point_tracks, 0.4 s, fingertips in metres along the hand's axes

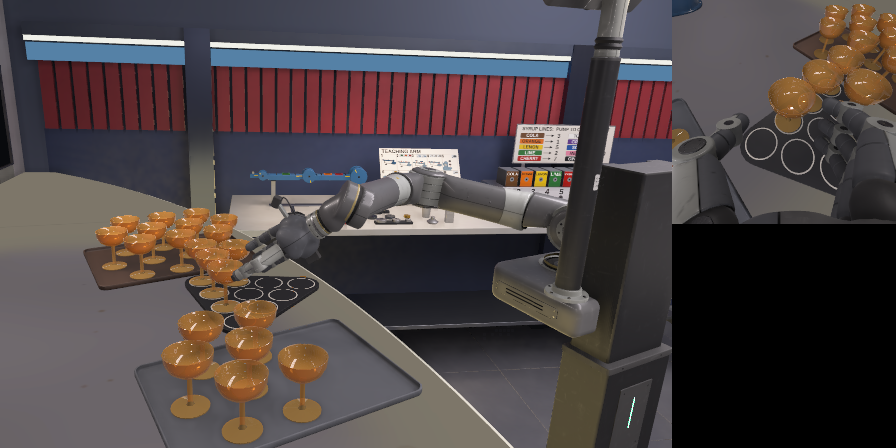R -192 91 1226, -82 47 32, 21 -27 94, 96, tips 0 -60 176, 30 58 178, 0 59 178, -30 58 178. Base. Camera 575, 3 -96 -29
0: (292.6, 238.4, 1.188)
1: (240.9, 271.9, 1.172)
2: (259.4, 254.7, 1.281)
3 thumb: (0.000, -0.060, 0.176)
4 index: (0.030, 0.058, 0.178)
5 middle: (0.000, 0.059, 0.178)
6 ring: (-0.030, 0.058, 0.178)
base: (0.000, 0.000, 0.000)

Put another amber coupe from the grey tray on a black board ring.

0: (321.7, 234.8, 1.167)
1: (275.1, 274.5, 1.123)
2: (276.5, 255.2, 1.234)
3 thumb: (0.000, -0.061, 0.176)
4 index: (0.030, 0.059, 0.178)
5 middle: (0.000, 0.058, 0.178)
